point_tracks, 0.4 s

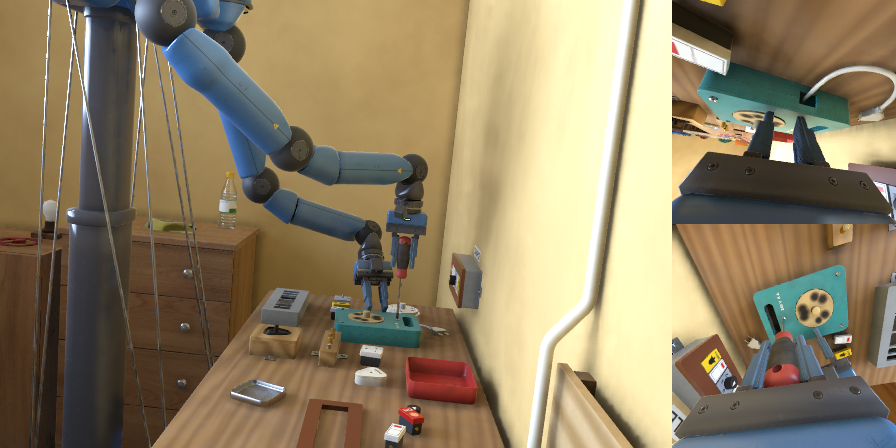R 161 92 1660, -8 99 15, -99 -10 11, 33. L 103 205 1737, 7 80 -59, 98 5 19, 29. Base. Camera 489, 9 -99 -14
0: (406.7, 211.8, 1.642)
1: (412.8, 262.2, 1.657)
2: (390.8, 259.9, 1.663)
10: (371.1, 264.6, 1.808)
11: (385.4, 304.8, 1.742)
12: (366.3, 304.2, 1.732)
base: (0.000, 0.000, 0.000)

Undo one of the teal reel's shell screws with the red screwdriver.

0: (407.0, 211.6, 1.642)
1: (404.6, 261.8, 1.651)
2: (399.8, 260.0, 1.668)
10: (370.9, 265.2, 1.808)
11: (385.2, 305.4, 1.742)
12: (366.2, 304.8, 1.733)
